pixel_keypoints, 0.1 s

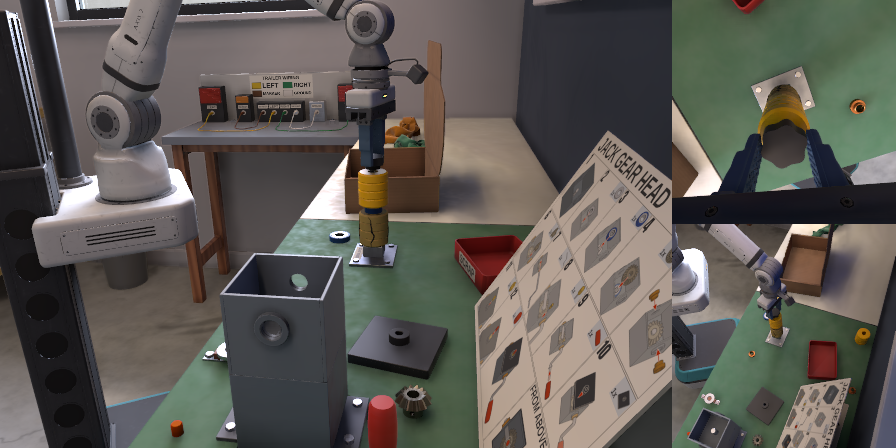R 65 -121 987, 4 94 34, -45 32 -83, 40. Camera 421, -4 -94 -34

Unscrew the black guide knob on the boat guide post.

R534293499544389505527402492
